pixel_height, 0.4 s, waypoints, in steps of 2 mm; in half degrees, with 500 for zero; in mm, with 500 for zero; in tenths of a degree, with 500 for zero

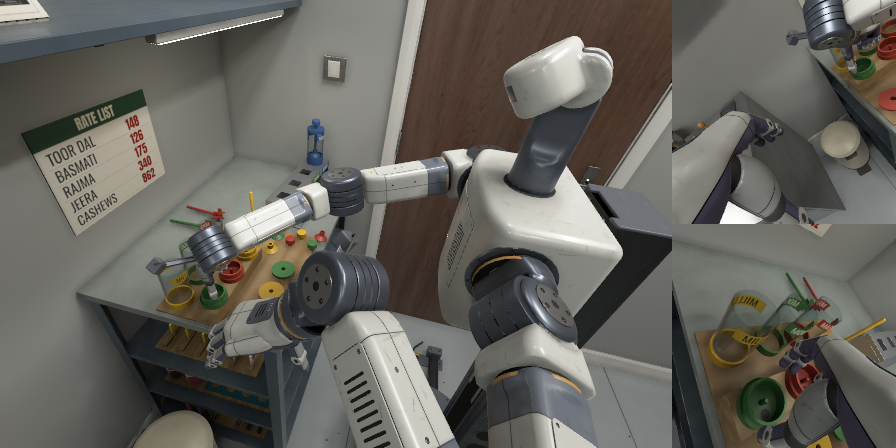R -263 628 554, -1 100 0, -43 0 90, 72, tips 15 4 125, 24 90 125, 6 90 125, -10 41 66, -21 39 60. L -72 447 265, 0 100 0, 97 0 -25, 96, tips 15 12 123, 21 -106 124, 4 -106 125, -13 -107 122, -28 -104 102. Base. Camera 1589, 4 61 79, 100 -7 0

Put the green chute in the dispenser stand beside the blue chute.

R211287471499500499501t500500500i500499500r500500500l501499499 L263353571 B500500500
